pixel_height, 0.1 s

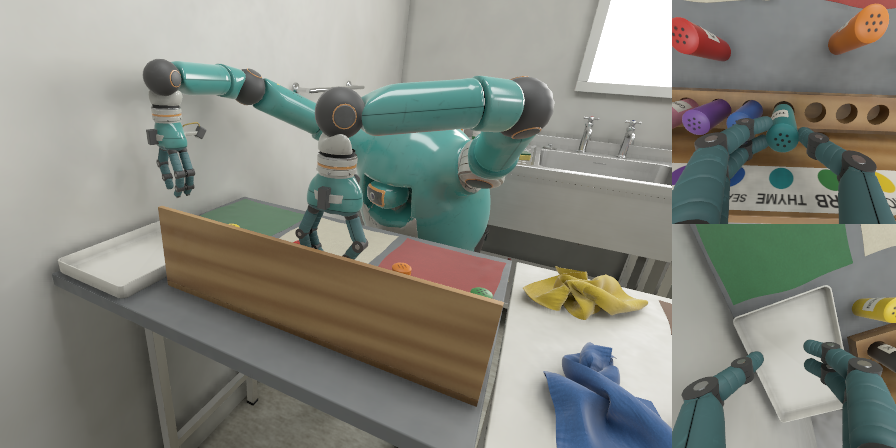R -354 284 861, 1 100 2, 73 1 -68, 44, tips 0 -31 146, 12 29 147, -12 30 147. L 7 301 571, -1 100 0, 88 1 -47, 27, tips 0 23 145, 12 -20 146, -12 -23 146. Base. Camera 425, 2 38 92, 100 -5 0

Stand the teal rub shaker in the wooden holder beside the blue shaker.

R175185141500500500501t500500500i500500500m500499500 L330261118499500502485t500491498i500504499m500510497 B500500500
